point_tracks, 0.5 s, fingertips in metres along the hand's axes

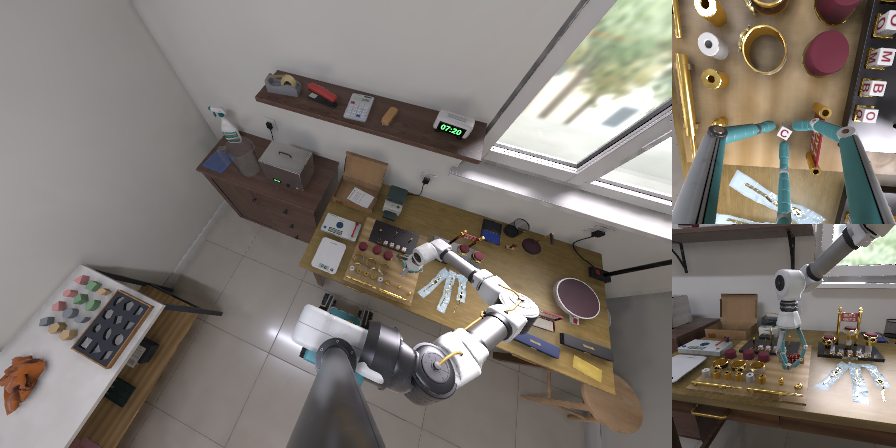R 383 254 1235, 0 43 90, 74 -61 28, 30, tips 0 -21 200, 18 11 200, -19 11 200. Base. Camera 1256, -1 -43 -91
0: (411.2, 263.4, 1.126)
1: (401.6, 272.2, 1.228)
2: (407.5, 266.2, 1.242)
3 thumb: (0.000, -0.021, 0.200)
4 index: (0.018, 0.011, 0.200)
5 middle: (-0.019, 0.011, 0.200)
base: (0.000, 0.000, 0.000)

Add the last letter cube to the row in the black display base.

0: (411.1, 263.5, 1.127)
1: (402.3, 271.6, 1.230)
2: (406.8, 267.0, 1.241)
3 thumb: (0.000, -0.015, 0.200)
4 index: (0.013, 0.008, 0.200)
5 middle: (-0.014, 0.008, 0.200)
